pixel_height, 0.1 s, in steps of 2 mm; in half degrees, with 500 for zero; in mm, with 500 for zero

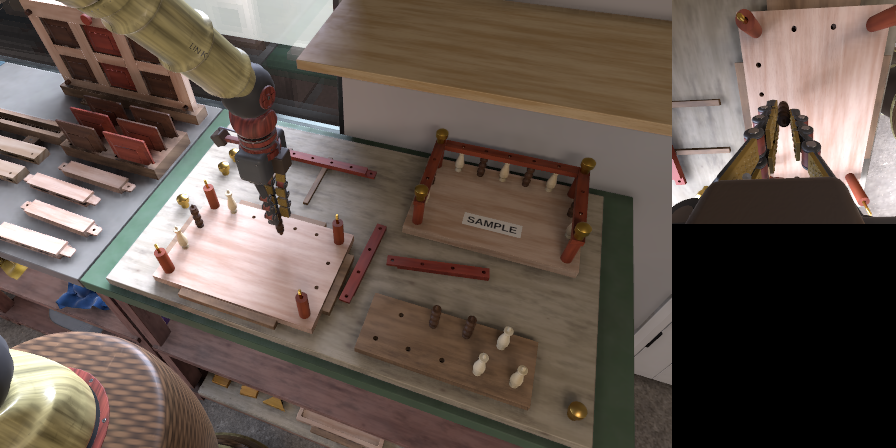R -150 685 594, 1 100 -1, -36 0 -93, 14. Camera 1623, -4 77 63, 100 5 0

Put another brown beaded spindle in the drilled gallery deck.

R259198468501500501493
